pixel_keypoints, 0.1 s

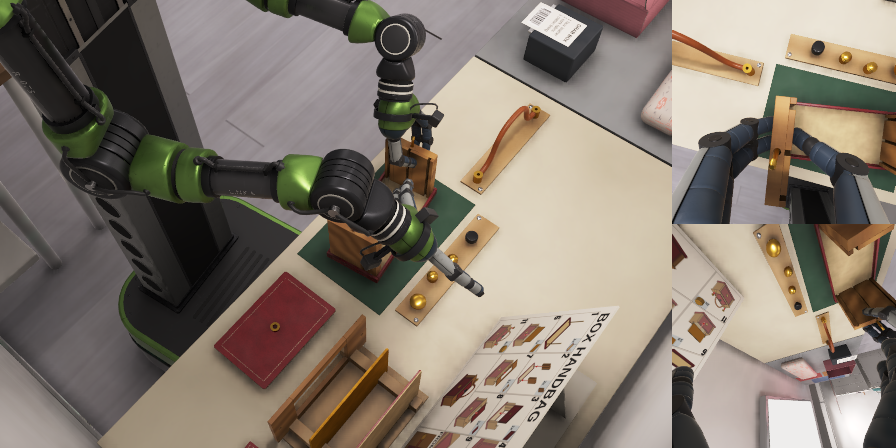R 162 21 1154, 52 8 85, -52 -76 38, 126, tips 0 -100 129, 12 99 131, -12 99 131. L 145 -127 1384, 33 56 76, -51 78 -35, 13, tips 0 14 145, 12 -16 146, -12 -16 146. Base. Camera 2039, -4 -50 -86

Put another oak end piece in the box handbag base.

R569511500t500512508i500487508m500487508 L560331501572408500583385502t500501500i500499500m500499500 B500500500
